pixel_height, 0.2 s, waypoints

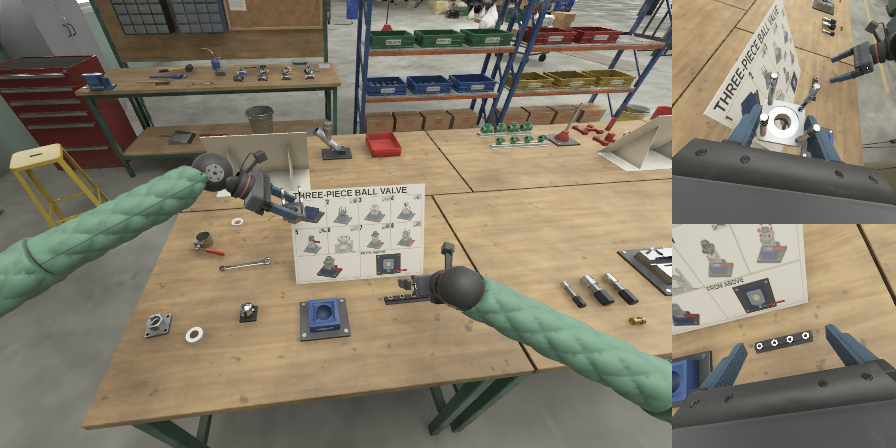R 238 639 465, -6 77 64, 100 0 9, 110. L -119 475 587, 78 61 16, 19 0 -98, 60. Base. Head 0 42. Camera 765, 0 68 74, 100 0 0

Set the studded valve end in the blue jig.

R422280127 L290225254500502500490 B500500500 E500500
